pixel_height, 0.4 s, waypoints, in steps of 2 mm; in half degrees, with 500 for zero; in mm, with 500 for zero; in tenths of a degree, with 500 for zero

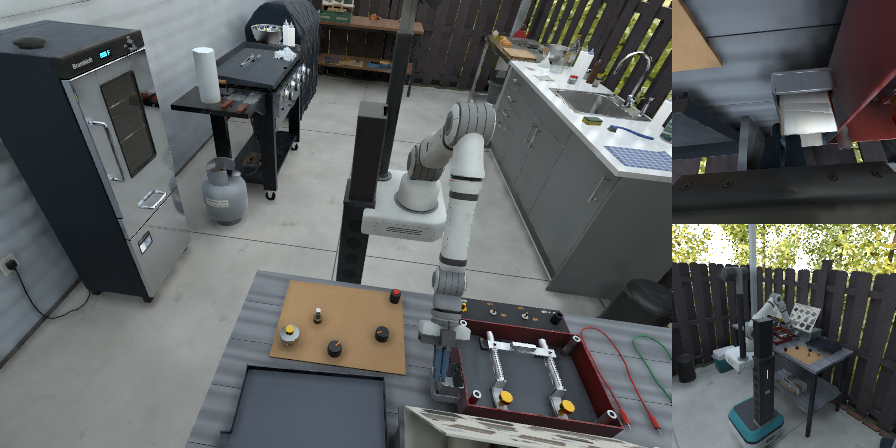R 301 793 426, -8 72 -69, 99 0 -12, 3. Base. Camera 1726, 4 63 78, 100 -7 0

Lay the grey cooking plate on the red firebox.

R439374467500500500511 B500500500
